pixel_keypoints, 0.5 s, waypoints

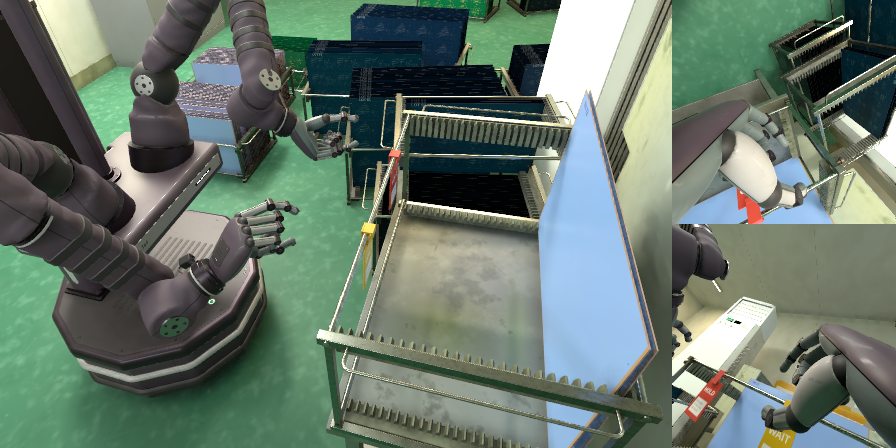R -82 5 785, 85 -19 49, 14 -82 -56, 31, tips 15 9 140, 15 75 140, 7 35 80, -9 32 70, -22 32 63. L 39 -215 1024, 99 -12 6, -4 -67 -74, 34, tips 15 -7 140, 16 -77 141, 7 -35 79, -9 -32 70, -22 -31 63. Camera 1234, -6 -74 -67

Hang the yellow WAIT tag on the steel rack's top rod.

done
